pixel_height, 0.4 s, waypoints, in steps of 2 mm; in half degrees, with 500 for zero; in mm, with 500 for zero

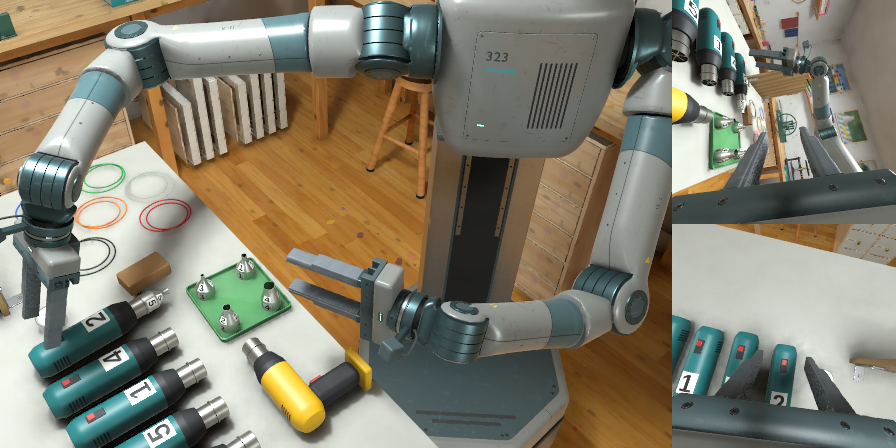R -477 816 669, -26 94 -23, -67 0 74, 71. L -66 732 700, -88 2 47, 0 -100 4, 54. Camera 1724, -1 67 74, 100 1 0

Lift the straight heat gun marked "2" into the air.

R058355411499502501500 L292269496504499500500
